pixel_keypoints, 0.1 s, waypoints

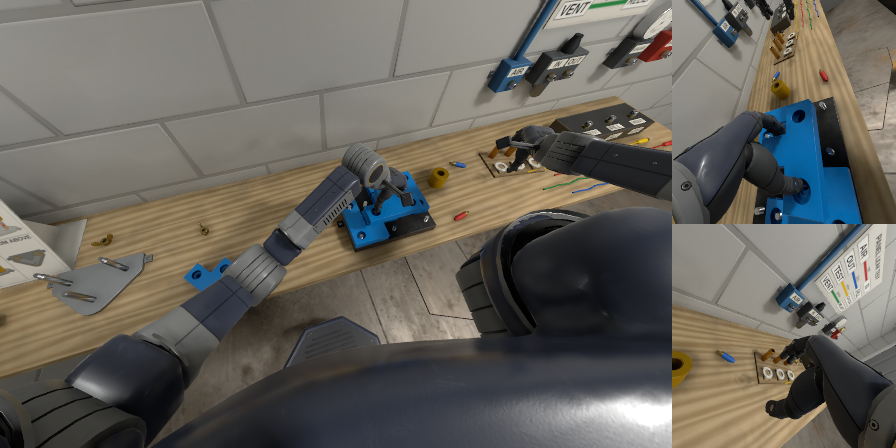R 508 -195 640, 20 23 95, 32 -93 15, 68, tips 15 5 125, 24 88 126, 7 88 126, -10 40 66, -22 39 59. L 152 -68 655, 1 51 86, -75 57 -33, 72, tips 15 -3 125, 23 -86 126, 7 -93 125, -10 -42 56, -22 -42 51. Base. Head -17 60. Camera 661, 0 -50 -87

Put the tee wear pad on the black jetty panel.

R703358500672417500678377500t500500500i500499500m500500500r500501499l500500500 L581429511561481514576458508t502465496i499515499m499519498r501500500l500500500 B500500500 E500500
